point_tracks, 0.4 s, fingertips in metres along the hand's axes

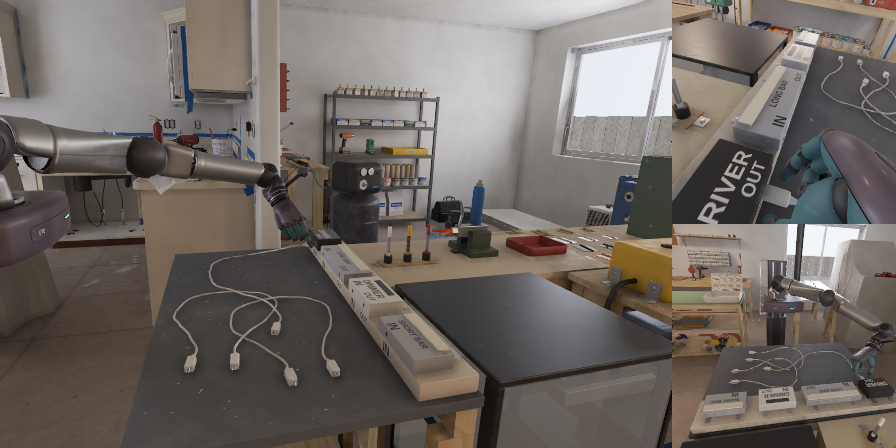R -80 49 1192, 43 84 32, 23 24 -94, 22, tips 15 21 124, 15 72 125, 7 43 71, -10 41 63, -21 39 57. Base. Camera 394, 3 -97 -25
0: (287.8, 204.4, 1.153)
1: (306.1, 237.8, 1.211)
2: (308.6, 241.9, 1.172)
3 thumb: (0.015, 0.021, 0.124)
4 index: (0.015, 0.072, 0.125)
5 middle: (0.007, 0.043, 0.071)
6 ring: (-0.010, 0.041, 0.063)
7 little: (-0.021, 0.039, 0.057)
base: (0.000, 0.000, 0.000)

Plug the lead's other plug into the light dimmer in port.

0: (285.3, 199.1, 1.131)
1: (304.7, 233.7, 1.187)
2: (306.2, 237.6, 1.147)
5 middle: (0.007, 0.043, 0.073)
6 ring: (-0.010, 0.041, 0.065)
7 little: (-0.021, 0.039, 0.059)
